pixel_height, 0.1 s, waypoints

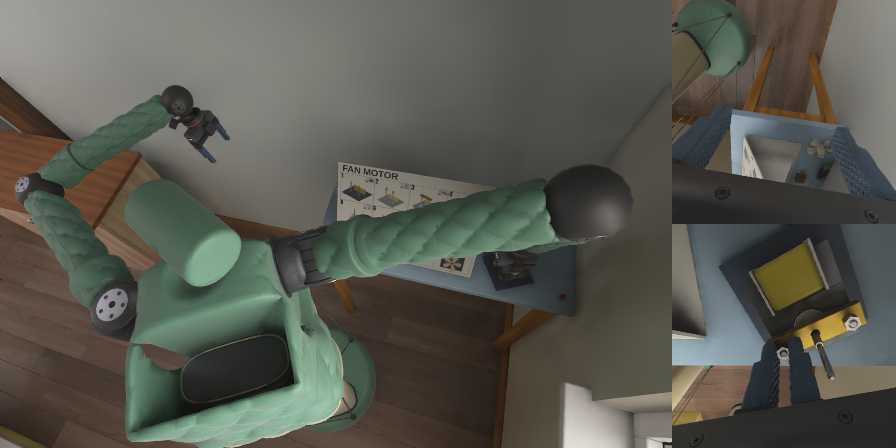R 385 1205 446, 0 100 0, 100 0 -6, 10. L -542 913 825, 19 98 -7, 36 0 93, 90. Base. Camera 1296, -13 87 48, 99 15 0

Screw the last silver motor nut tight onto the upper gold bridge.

R506268088500504500496 L218147383500499500500 B500500500
